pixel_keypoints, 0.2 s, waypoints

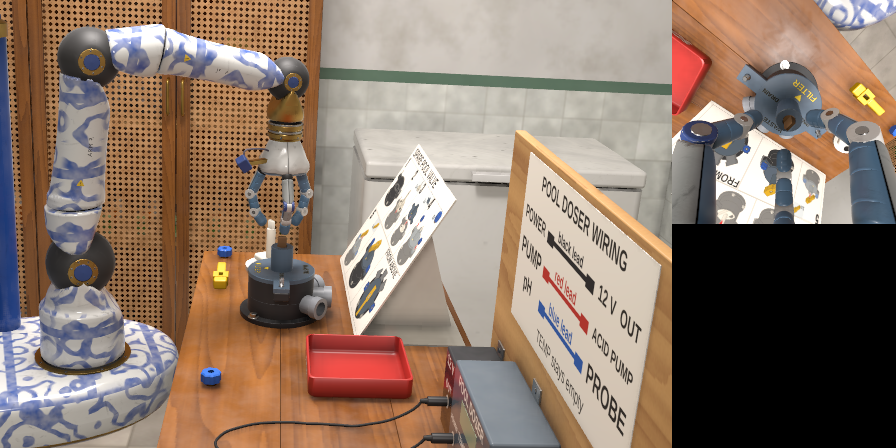R -97 -6 1626, -6 95 30, -24 -30 92, 52, tips 0 -34 146, 30 17 147, -29 17 147. Camera 1507, 6 -95 -30

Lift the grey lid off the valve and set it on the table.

R449419514451526513443506515t500500500i500500500m500500500
